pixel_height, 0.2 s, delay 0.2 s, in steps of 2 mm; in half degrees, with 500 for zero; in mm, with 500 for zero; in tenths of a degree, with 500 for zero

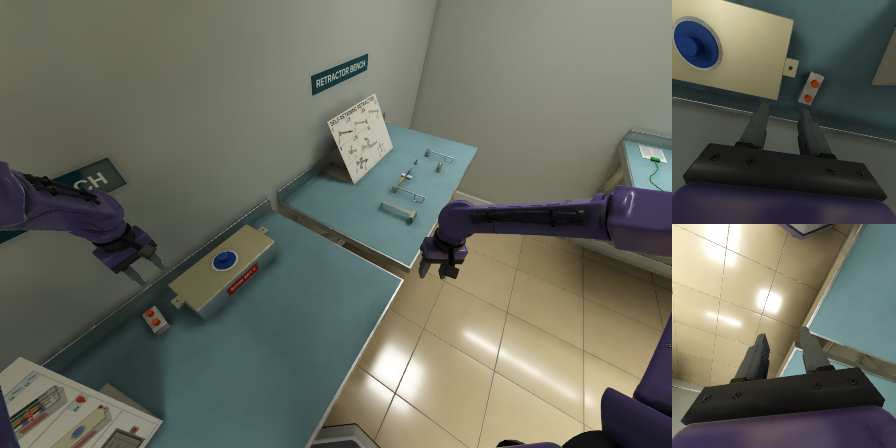R 266 586 383, 0 100 0, -100 0 4, 44. L -478 542 355, -2 100 2, -53 1 -85, 42. Base. Camera 1538, 0 72 70, 100 0 0

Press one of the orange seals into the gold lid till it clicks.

R431271476500500500500 L140307465498500498500 B500500500
